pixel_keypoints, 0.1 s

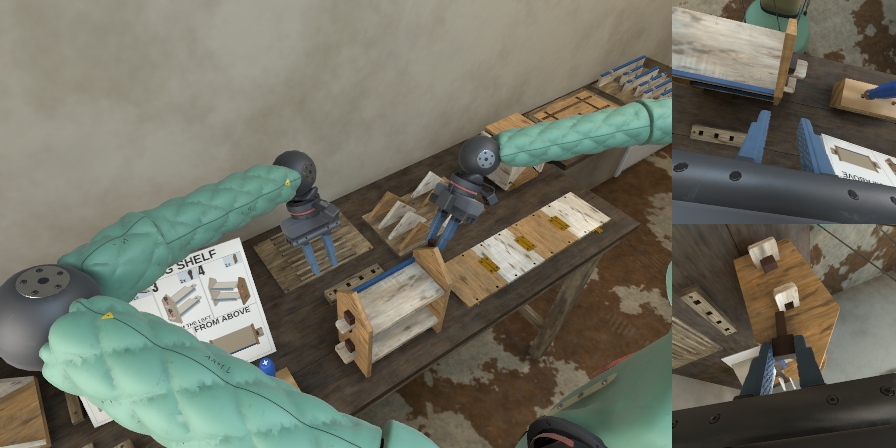R 225 38 1076, -40 88 26, 52 45 -73, 24. L -26 84 1009, 27 88 39, -85 41 -33, 32. Base. Camera 1045, -3 -69 -72

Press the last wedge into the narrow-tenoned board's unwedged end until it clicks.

R627462490599530482605537498 L470483500476566500497550500 B500500500
